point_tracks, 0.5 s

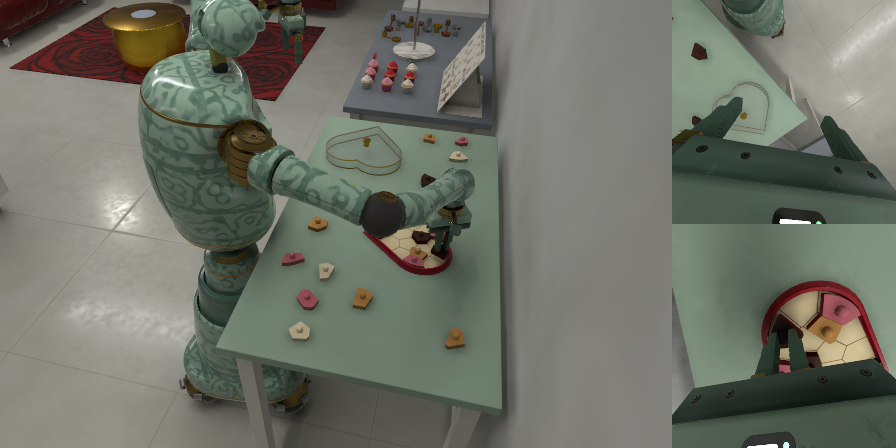R 288 59 1321, -1 75 66, -98 13 -17, 13. L -137 -537 1523, -1 74 67, -38 -62 68, 110. Base. Camera 1842, 1 -74 -67
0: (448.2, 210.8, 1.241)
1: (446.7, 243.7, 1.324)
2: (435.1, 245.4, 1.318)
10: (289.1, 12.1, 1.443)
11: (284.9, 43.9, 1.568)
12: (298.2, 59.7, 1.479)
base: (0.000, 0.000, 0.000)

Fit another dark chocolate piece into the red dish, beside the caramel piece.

0: (448.8, 215.2, 1.250)
1: (449.1, 247.3, 1.333)
2: (433.8, 249.6, 1.326)
